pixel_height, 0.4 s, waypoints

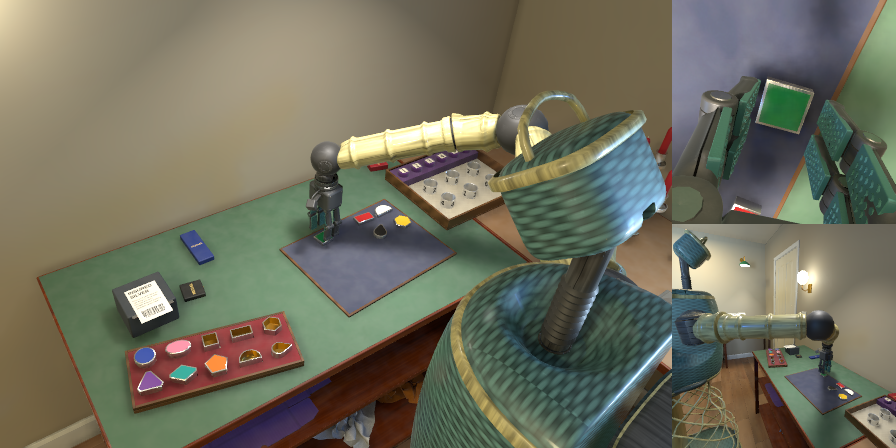R 16 1100 1289, 0 100 0, -67 0 74, 48. Camera 1156, 3 65 76, 100 -4 0

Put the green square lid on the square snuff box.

R323233028
